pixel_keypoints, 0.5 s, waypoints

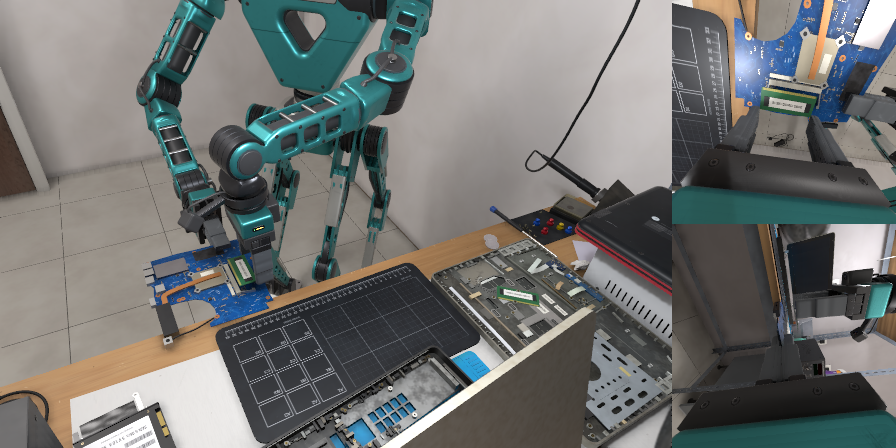R -208 41 845, 47 58 -66, 7 -77 -63, 4. L -133 60 770, 1 76 65, -46 -58 67, 67. Camera 1319, 4 -79 -62

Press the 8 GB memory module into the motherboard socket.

R367477500386537498385527502 L408467508412528505427571517
